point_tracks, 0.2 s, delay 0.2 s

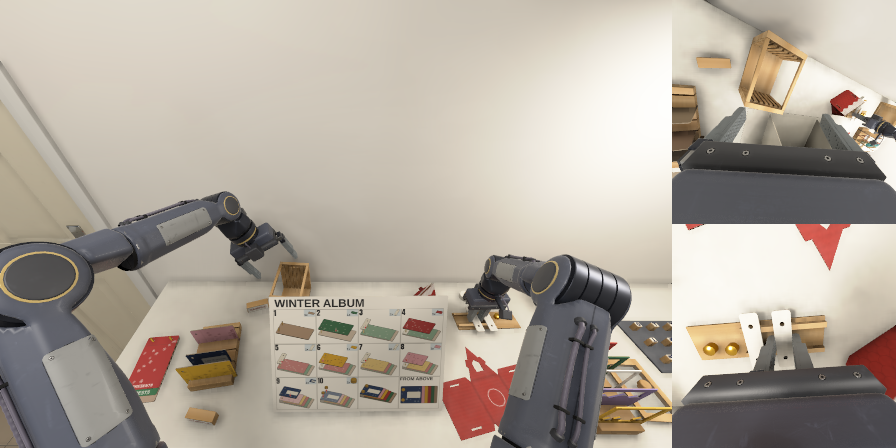R 448 299 841, 0 79 61, -100 2 -3, 23. L -168 111 727, 41 65 64, 87 -48 -7, 108. Base. Camera 774, 0 -79 -61
0: (487.9, 292.6, 0.768)
1: (481.0, 315.9, 0.842)
2: (467.9, 316.3, 0.841)
10: (247.3, 236.3, 0.650)
11: (294.3, 251.9, 0.722)
12: (254.7, 273.7, 0.731)
base: (0.000, 0.000, 0.000)

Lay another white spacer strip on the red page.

0: (487.3, 270.4, 0.709)
1: (478.2, 297.0, 0.785)
2: (467.9, 298.2, 0.781)
10: (247.3, 236.4, 0.649)
11: (294.3, 251.9, 0.722)
12: (254.7, 273.7, 0.731)
